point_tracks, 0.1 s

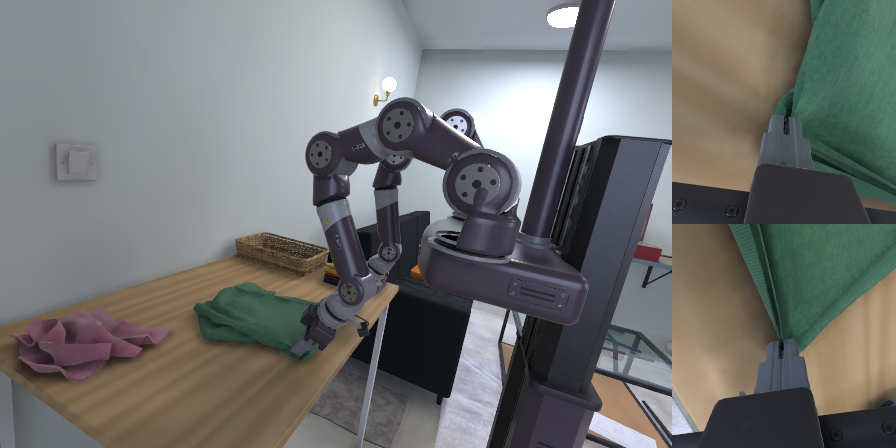R 34 251 1013, -56 78 28, -73 -62 29, 3. L -85 286 751, -57 70 42, 13 -43 89, 3. Base. Camera 463, 14 -97 -19
0: (368.3, 275.1, 0.979)
1: (348.6, 305.8, 1.009)
2: (343.2, 300.7, 1.016)
10: (327.4, 316.2, 0.700)
11: (299.4, 342.3, 0.761)
12: (297.1, 349.9, 0.741)
base: (0.000, 0.000, 0.000)

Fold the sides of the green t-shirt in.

0: (368.3, 274.8, 0.980)
1: (351.9, 308.7, 1.006)
2: (340.2, 297.7, 1.020)
10: (327.3, 316.2, 0.700)
11: (299.3, 342.3, 0.761)
12: (297.0, 350.2, 0.740)
